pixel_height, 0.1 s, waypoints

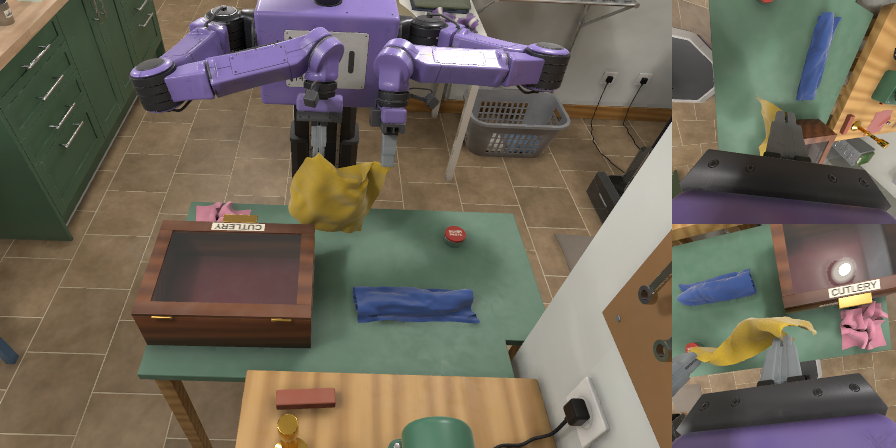R -13 656 820, -1 93 -38, -100 -1 0, 2. L 142 673 820, -1 92 -38, 1 -38 -92, 2. Base. Camera 931, 3 73 68, 100 -4 0

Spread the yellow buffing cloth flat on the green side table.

R323149289497500500498 L393157270498500499503 B500500500
